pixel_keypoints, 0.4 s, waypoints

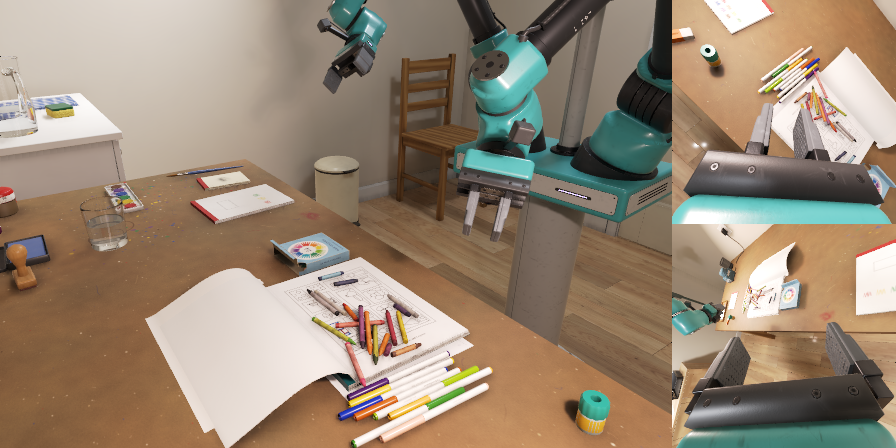R 22 -348 1188, -30 77 -56, -67 25 70, 94. L 203 3 702, -31 89 -33, -94 -23 26, 28. Camera 472, -1 -91 -41

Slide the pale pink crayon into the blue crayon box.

R522233500525260500492293500 L559477439536604438572609463
